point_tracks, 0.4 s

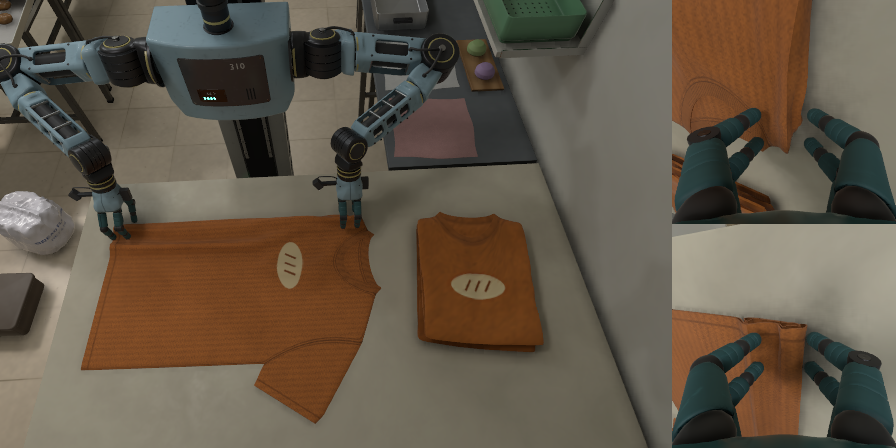R -562 7 1150, 2 74 67, -6 -67 74, 46, tips 18 -31 131, 19 31 131, -19 31 131, -19 -32 131. L 35 -22 1168, 2 74 67, -6 -67 74, 47, tips 19 32 131, 19 -32 131, -19 -31 131, -19 31 131. Base. Camera 1023, 0 -51 -86
0: (105.4, 189.9, 1.069)
1: (118.5, 234.5, 1.125)
2: (126.0, 217.5, 1.174)
3: (0.018, -0.031, 0.131)
4: (0.019, 0.031, 0.131)
5: (-0.019, 0.031, 0.131)
6: (-0.019, -0.032, 0.131)
10: (348.1, 178.6, 1.087)
11: (347.1, 206.7, 1.193)
12: (349.1, 223.1, 1.143)
13: (0.019, 0.032, 0.131)
14: (0.019, -0.032, 0.131)
15: (-0.019, -0.031, 0.131)
16: (-0.019, 0.031, 0.131)
base: (0.000, 0.000, 0.000)

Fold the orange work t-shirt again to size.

0: (97.0, 186.9, 1.030)
1: (112.8, 230.8, 1.096)
2: (119.9, 211.7, 1.141)
4: (0.019, 0.032, 0.131)
6: (-0.019, -0.031, 0.131)
10: (349.0, 174.9, 1.047)
11: (347.3, 200.3, 1.159)
12: (349.4, 218.8, 1.114)
